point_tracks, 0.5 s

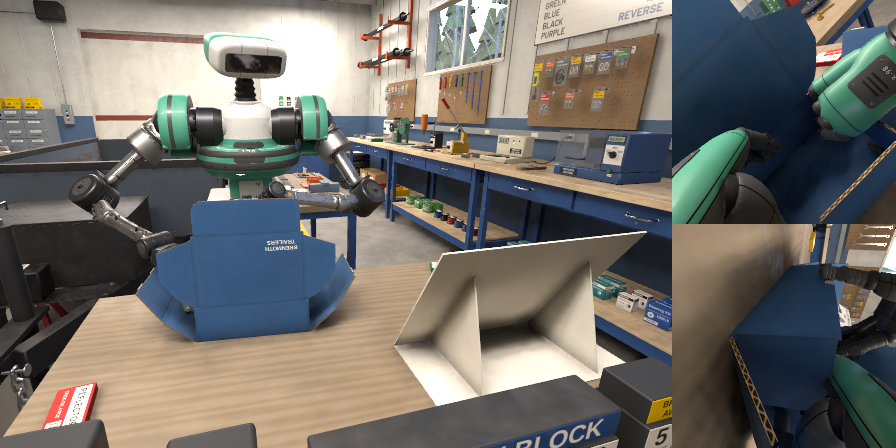R -287 195 792, 22 78 -59, 97 -14 18, 0, tips 19 37 106, 19 51 108, 7 46 62, -11 43 56, -22 42 51. L -187 132 864, -1 99 12, 5 -12 99, 96, tips 15 11 123, 21 -106 124, 4 -106 125, -12 -107 122, -28 -103 103. Base. Camera 1252, 0 -96 -29
0: (201.8, 266.2, 0.863)
1: (197.1, 314.3, 0.790)
2: (206.8, 312.7, 0.794)
3: (0.019, 0.037, 0.106)
4: (0.019, 0.051, 0.108)
5: (0.007, 0.046, 0.062)
6: (-0.011, 0.043, 0.056)
7: (-0.022, 0.042, 0.051)
10: (254.8, 228.5, 0.850)
11: (261.8, 272.7, 0.922)
12: (248.5, 286.2, 0.807)
13: (0.015, 0.011, 0.123)
14: (0.021, -0.106, 0.124)
15: (0.004, -0.106, 0.125)
16: (-0.012, -0.107, 0.122)
17: (-0.028, -0.103, 0.103)
base: (0.000, 0.000, 0.000)

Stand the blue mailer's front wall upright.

0: (202.6, 269.9, 0.872)
1: (197.0, 315.8, 0.792)
2: (206.7, 314.2, 0.796)
3: (0.021, 0.050, 0.098)
4: (0.022, 0.042, 0.102)
5: (0.007, 0.045, 0.062)
6: (-0.010, 0.043, 0.056)
10: (254.7, 229.1, 0.849)
11: (261.7, 273.3, 0.921)
12: (248.4, 286.9, 0.806)
13: (0.016, 0.008, 0.123)
15: (0.004, -0.107, 0.125)
16: (-0.013, -0.107, 0.122)
17: (-0.028, -0.104, 0.102)
